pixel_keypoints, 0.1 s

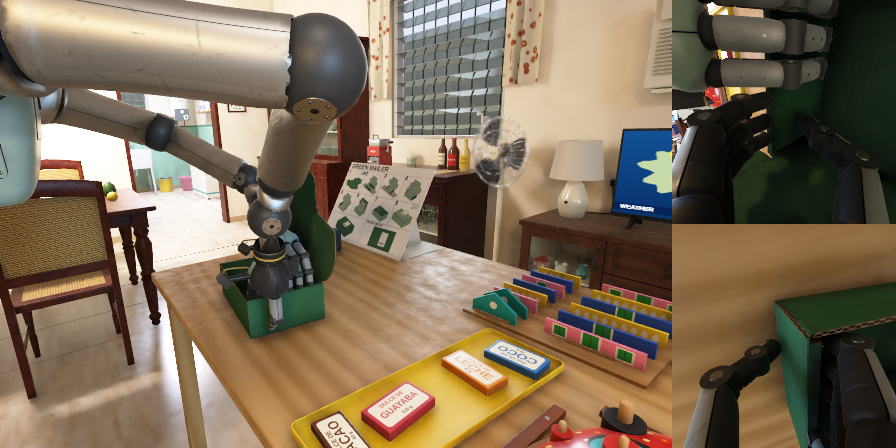R -135 194 784, -8 88 46, -45 -44 77, 11, tips 0 -12 144, 23 16 147, 0 16 147, -23 17 147. L -84 133 829, 39 77 -51, -23 62 75, 26, tips 0 25 145, 23 -19 146, 0 -19 146, -23 -20 146. Base. Camera 411, -4 -97 -25

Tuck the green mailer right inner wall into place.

R433565503437651491430628511t500487501i500510499m500509499r500510499 L443518494458593501461582506t500501500i500525489m500507498r500501500 B500500500
